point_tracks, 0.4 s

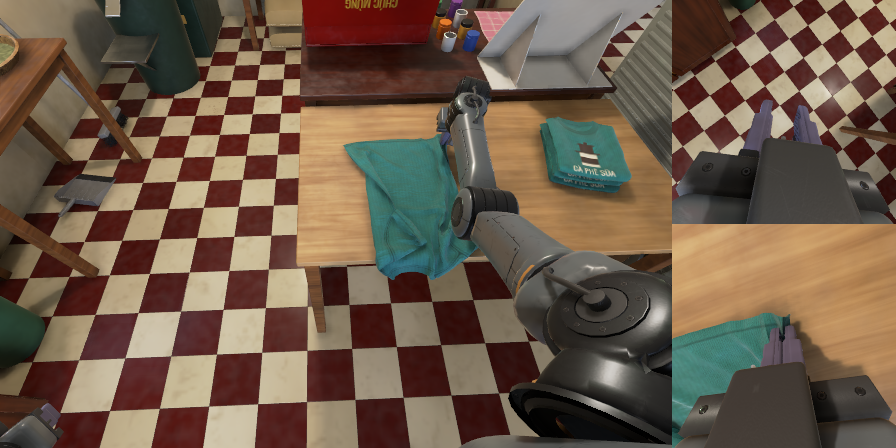R 334 -259 974, 4 26 96, 99 8 -6, 5. L -449 301 477, -44 12 89, 69 -58 43, 28. Base. Head -52 58. Camera 1506, 0 -53 -85
0: (457.8, 114.6, 0.858)
1: (440.6, 137.6, 0.975)
2: (448.9, 138.2, 0.973)
10: (-7.2, 469.7, 0.370)
11: (51.1, 411.0, 0.487)
12: (15.6, 438.7, 0.467)
base: (0.000, 0.000, 0.000)
head: (-0.908, 1.011)

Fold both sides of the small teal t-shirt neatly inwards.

0: (458.5, 117.8, 0.870)
1: (440.9, 139.8, 0.986)
2: (449.5, 140.1, 0.985)
10: (-6.9, 469.6, 0.370)
11: (51.3, 410.9, 0.487)
12: (15.9, 438.6, 0.467)
